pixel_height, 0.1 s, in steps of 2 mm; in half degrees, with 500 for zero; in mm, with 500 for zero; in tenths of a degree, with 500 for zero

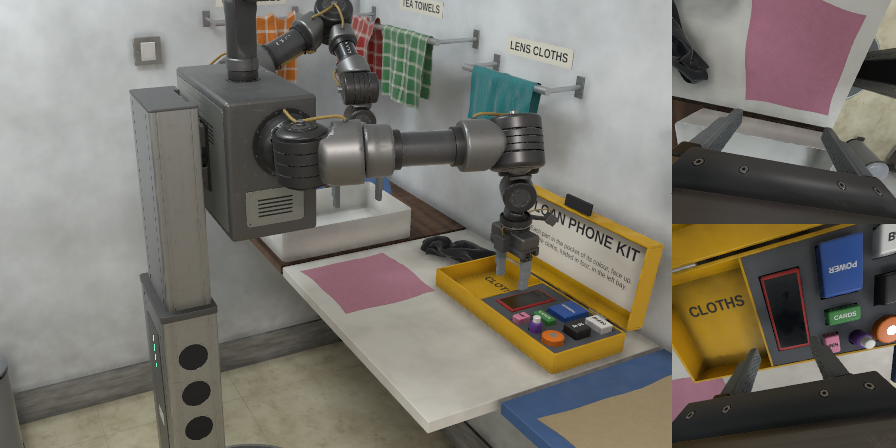R 404 757 1474, 5 100 3, 44 0 -90, 68. L 61 677 1745, 0 100 0, -90 0 -44, 110. Base. Camera 1648, 0 39 92, 100 -1 0

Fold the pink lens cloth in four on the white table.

R508275445500504500495 L356199485500500499495 B500500500
